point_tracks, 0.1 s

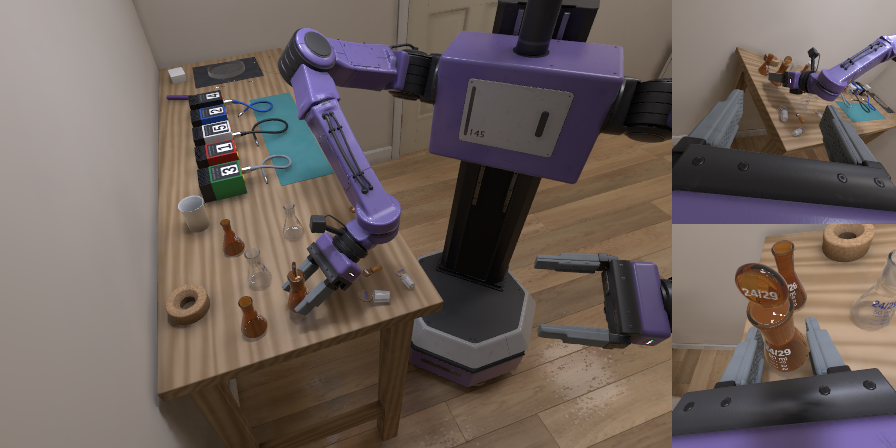R -72 135 730, -71 70 11, -49 -59 65, 47. L 284 96 529, -95 -3 32, 18 -87 45, 86. Camera 647, -6 -72 -69
0: (342.2, 251.0, 0.718)
1: (304.3, 309.1, 0.708)
2: (288.9, 283.4, 0.752)
10: (653.7, 303.1, 0.491)
11: (543.7, 258.4, 0.553)
12: (548.4, 334.0, 0.505)

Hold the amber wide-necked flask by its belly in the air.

0: (341.6, 235.1, 0.690)
1: (301.1, 293.5, 0.684)
2: (287.5, 271.5, 0.721)
10: (618.5, 277.5, 0.496)
11: (512.4, 240.4, 0.563)
12: (515.8, 310.9, 0.513)
